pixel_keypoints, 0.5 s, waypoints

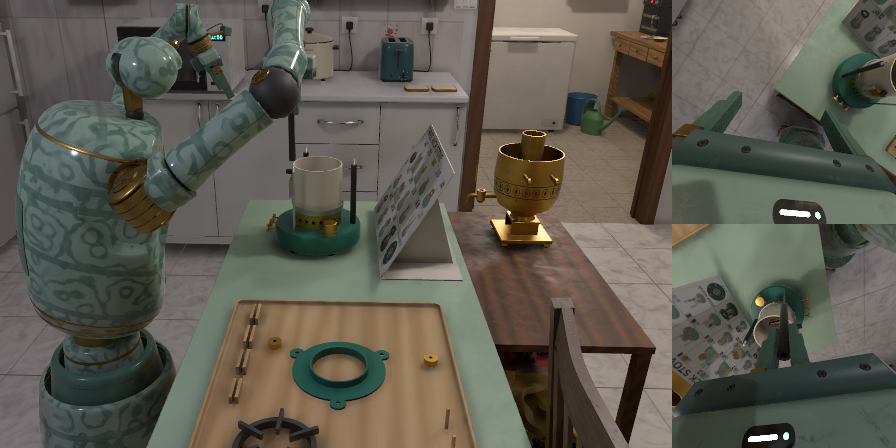R -103 -265 1417, -1 91 41, -99 -7 14, 14. L -311 -376 1720, 38 77 52, 37 38 -85, 110. Base. Camera 705, 1 -91 -41

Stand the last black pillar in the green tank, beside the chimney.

R455333541461407541452406540 L367240500 B500500500
